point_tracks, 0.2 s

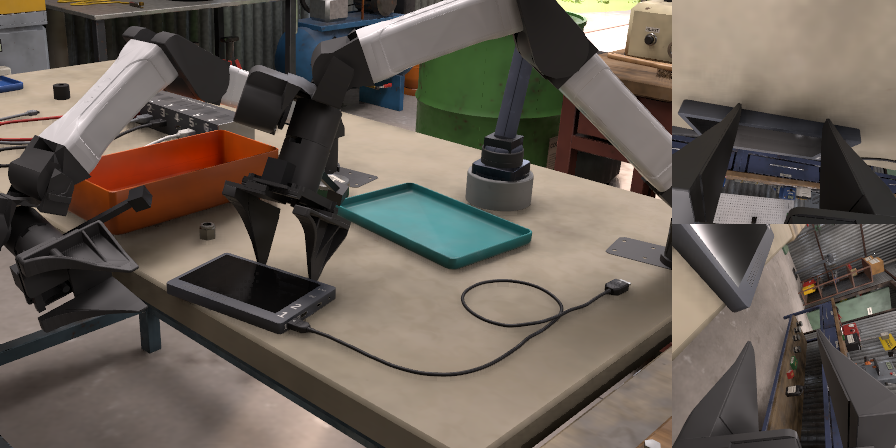R -230 69 967, 68 44 -58, -2 -78 -62, 58. L -58 52 1045, -30 95 -8, 83 22 -51, 75. Camera 457, 2 -93 -38
0: (79.1, 236.3, 1.037)
1: (138.1, 308.9, 0.991)
2: (126.6, 258.1, 0.943)
10: (318.0, 173.1, 1.055)
11: (319.9, 275.4, 1.021)
12: (257.7, 256.0, 1.069)

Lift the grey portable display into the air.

0: (77.8, 243.1, 1.039)
1: (138.1, 315.4, 0.995)
2: (127.1, 265.0, 0.947)
10: (303.5, 176.4, 1.040)
11: (308.9, 280.3, 1.008)
12: (243.7, 261.9, 1.052)
